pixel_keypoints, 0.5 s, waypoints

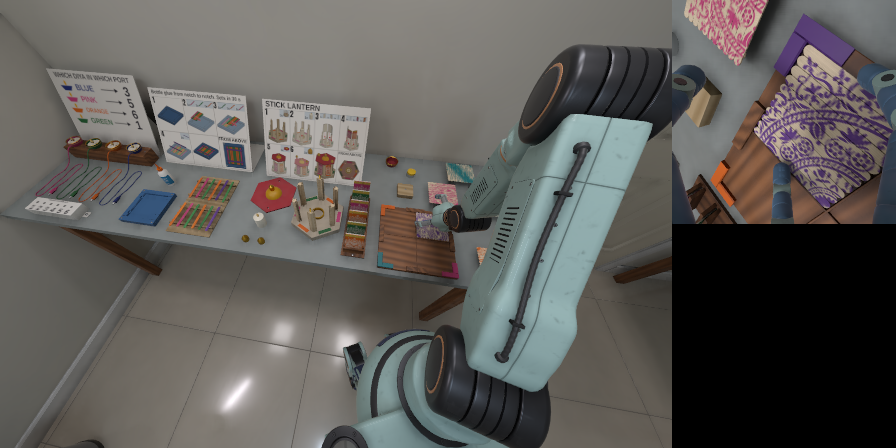R 364 -27 824, 9 -4 100, -12 99 6, 123, tips 0 -73 146, 62 34 148, -57 30 149. Base. Camera 725, 0 -55 -84

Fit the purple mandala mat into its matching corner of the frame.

R613483480603452483596514484t500500500i501500500m490507497 B500500500
